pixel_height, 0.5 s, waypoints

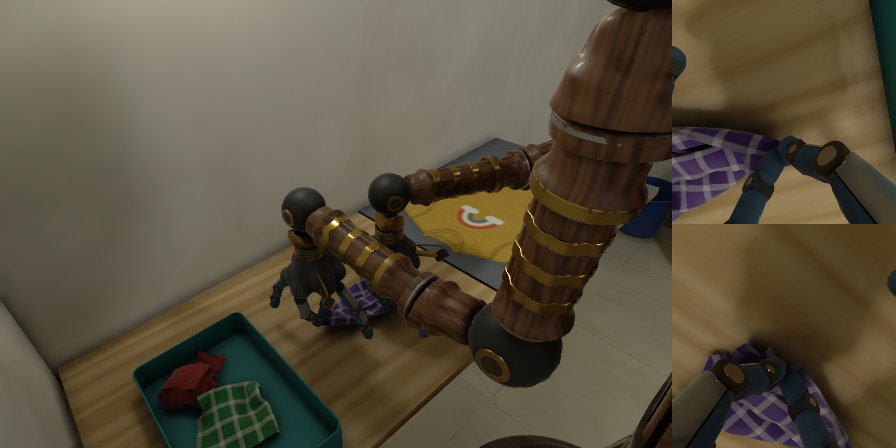R 69 724 735, 0 100 1, -86 0 -51, 0, tips 0 -11 181, 119 0 175, 0 7 181, -118 0 176. L -92 709 676, 0 100 1, -45 1 -90, 0, tips 0 7 180, 116 0 177, 1 -11 180, -116 0 177. Base. Camera 778, -4 57 82, 100 8 0

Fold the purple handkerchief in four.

R388290075500500500501t500535474i496500502m500452460r501500500 L318316069t500466474i501500500m500547460r500500500 B500500500
